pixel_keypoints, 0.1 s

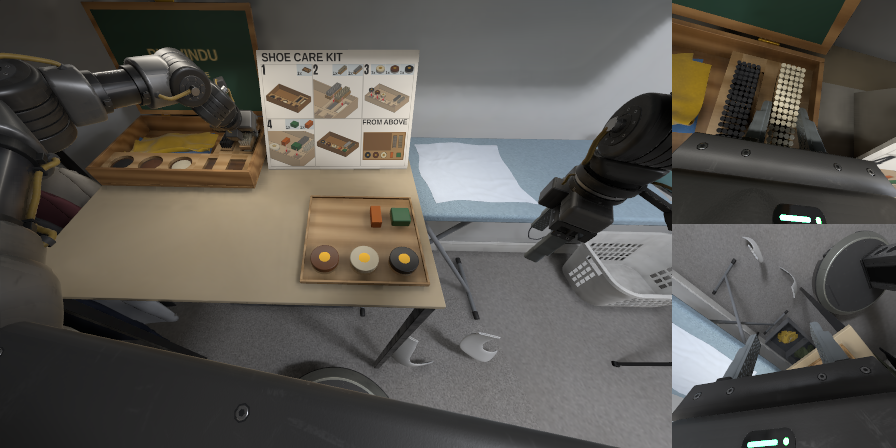R 362 26 434, 0 61 79, -56 65 -51, 70. L -271 -280 745, 1 -7 100, 100 2 -1, 35. Base. Head 10 52. Camera 1379, 0 -62 -79

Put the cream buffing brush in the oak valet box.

R755448500 L394347505419365503405365504 B500500500
